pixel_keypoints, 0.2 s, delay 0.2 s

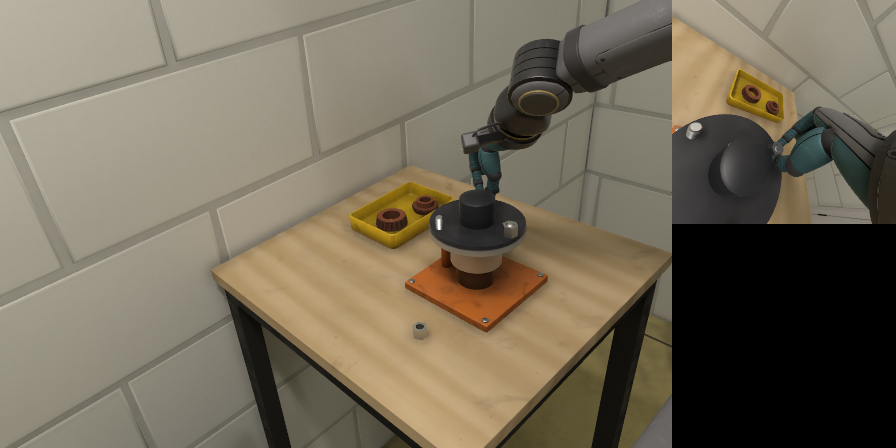R 209 -45 764, 11 85 51, -18 -49 85, 4, tips 10 28 103, 13 53 105, 6 37 54. Base. Camera 504, -12 -85 -51

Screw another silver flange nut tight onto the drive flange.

R647329500654456499637448499t501496500i500505500m500500501 B500500500
